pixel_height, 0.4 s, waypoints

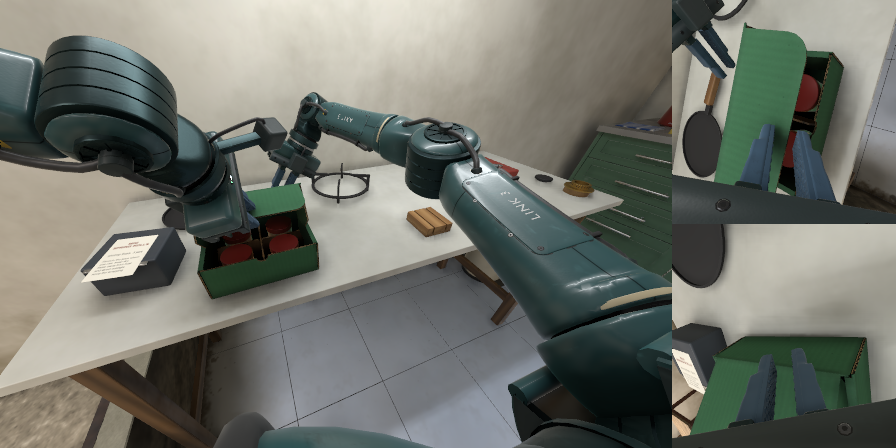R -145 262 497, -50 84 -21, 79 54 29, 16. L -135 189 290, 3 78 62, 29 59 -75, 19. Base. Head -19 36. Camera 373, 0 58 81, 100 0 0

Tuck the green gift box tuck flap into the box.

R269209073499499501500 L249222165513502505501 B500500500
